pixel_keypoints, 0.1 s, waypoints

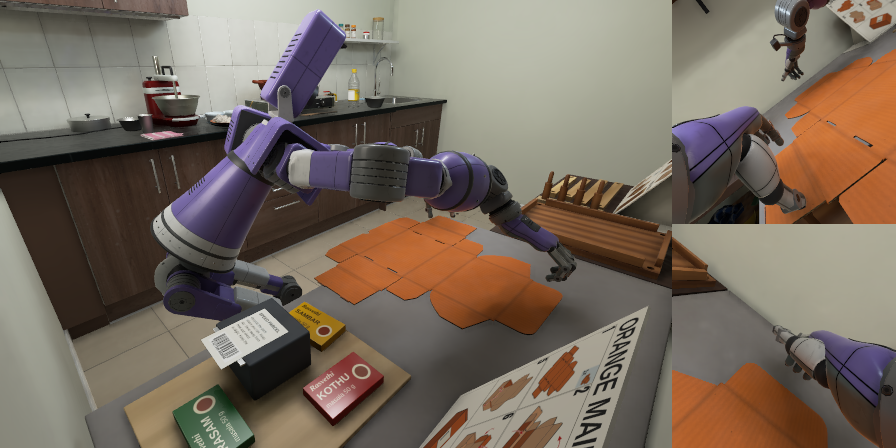R 431 109 747, 12 94 33, 77 13 -63, 0, tips 64 96 80, 23 81 105, 4 84 111, -13 78 106. L 333 -32 1090, 21 97 12, -53 1 85, 49, tips 16 -3 124, 15 -90 126, 6 -44 74, -10 -40 66. Base. Camera 1238, 0 -90 -43

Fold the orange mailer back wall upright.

R719526479709601481719605481t500500499m500500500r500500500 L597432503596487499610487507t500500500i499500500m500500500r500500500 B500500500
